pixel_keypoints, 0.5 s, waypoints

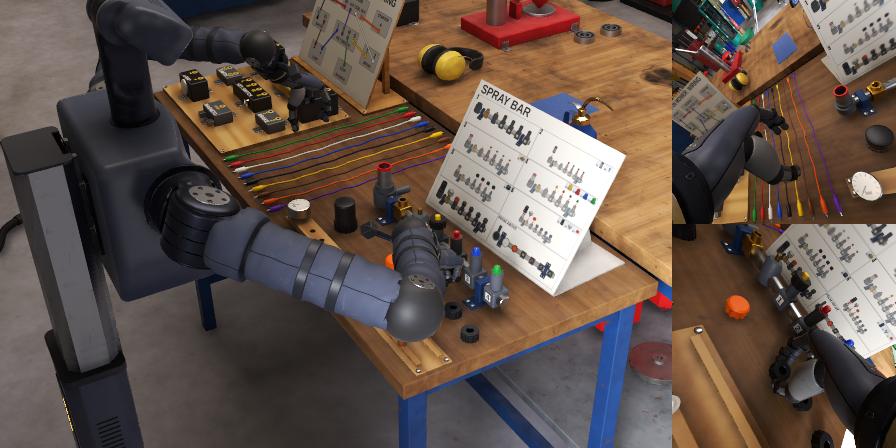R 187 133 1801, 5 84 55, 54 -48 69, 27, tips 15 25 124, 24 66 126, 6 67 125, -10 40 60, -21 40 55. L -57 -227 2033, 5 83 55, -79 37 -48, 60, tips 15 -9 124, 24 -84 125, 6 -85 126, -10 -40 66, -21 -39 60. Base. Camera 1985, -5 -83 -55

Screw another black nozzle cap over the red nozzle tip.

R595512495592596497597582493t501509499i498493498m500497499r500501498l500502497 L469269500459352501487337499t500500500i500500500m500500500r500500500l499500499 B500500500
